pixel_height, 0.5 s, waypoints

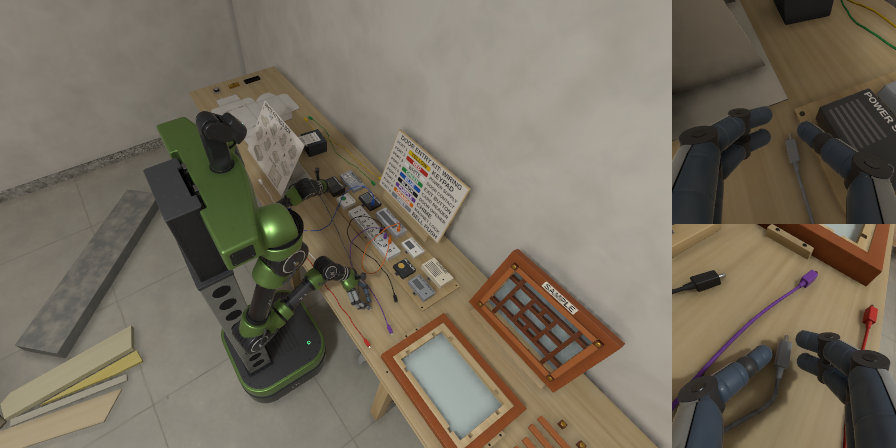R 120 1332 652, 56 64 -52, -44 -31 -84, 21, tips 0 -20 146, 12 19 146, -12 19 146. L -96 1288 1260, -16 63 76, 99 11 12, 22, tips 0 21 145, 12 -19 147, -12 -19 147. Base. Camera 1360, 0 79 62, 100 0 0

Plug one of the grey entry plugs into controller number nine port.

R365302017501499500501t500499500i500500500m500501500 L315183072500500500501t500501501i500500500m500500500 B500500500
